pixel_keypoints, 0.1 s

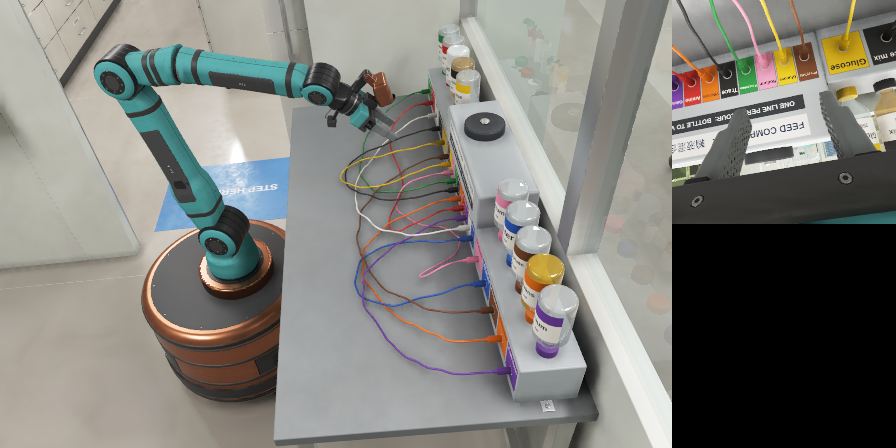R 144 -252 1494, 81 42 42, -3 -68 73, 60. Camera 1031, -11 -73 -68

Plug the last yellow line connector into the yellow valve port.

R507312490545360491542335491
